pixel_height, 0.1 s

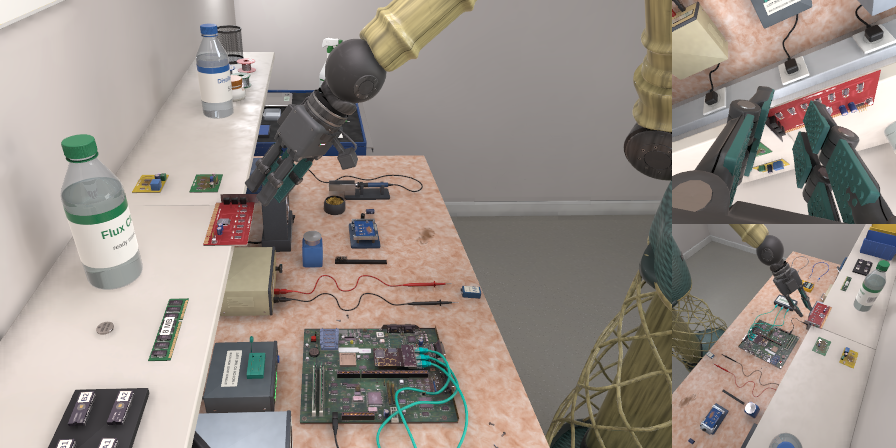R -102 401 718, -58 82 2, -49 -33 -81, 30. Camera 839, 1 55 83, 100 -2 0

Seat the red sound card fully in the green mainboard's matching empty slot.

R270189432485505522500
